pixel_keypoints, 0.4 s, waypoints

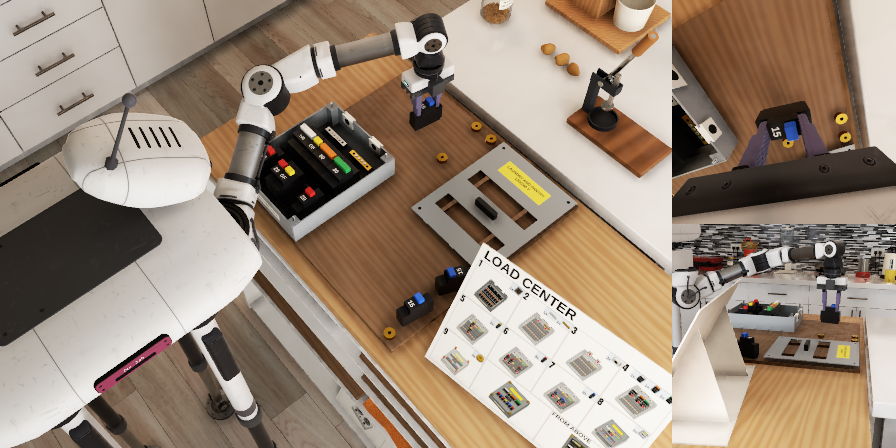R 209 -275 1782, 7 53 84, 87 -44 21, 39. Base. Camera 1476, -6 -54 -84

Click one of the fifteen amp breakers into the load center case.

R558262457549326459567311459 B500500500
